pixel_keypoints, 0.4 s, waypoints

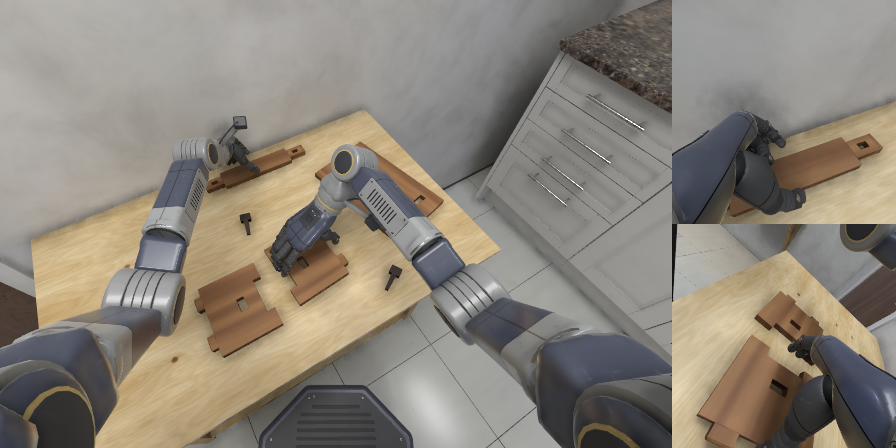R -57 71 718, -3 57 82, -82 46 -35, 96, tips 15 -21 118, 21 115 119, 4 115 120, -13 116 117, -28 113 96. L -230 -172 871, 43 26 86, 49 73 -47, 39, tips 15 -10 125, 15 -83 126, 6 -44 74, -10 -40 66, -22 -39 59. Base. Head 0 57. Camera 688, 0 -54 -84

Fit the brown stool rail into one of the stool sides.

R471510535495534529452572531t500500500i500500499m500499500r500501500l500500500 L385379528421418528414400523t500500500i500500500m500500500r500500500l500500500
